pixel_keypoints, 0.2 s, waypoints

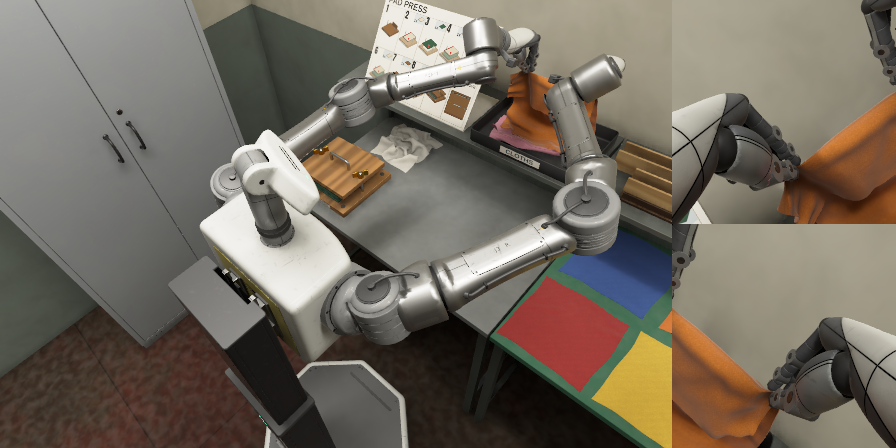R 645 -329 1156, 34 34 88, 49 -86 15, 0, tips 17 42 135, 26 55 136, 7 54 135, -11 47 60. L 512 -420 1244, 42 41 81, -72 70 2, 0, tips 18 -46 135, 26 -56 136, 7 -54 134, -11 -47 60. Base. Camera 2050, -14 -64 -76

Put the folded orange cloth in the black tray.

R765262518756311517760301516t503523491i497490496m499491495r500499500 L686222518689273517694265517t502477491i497513495m499507496r500501500 B500500500
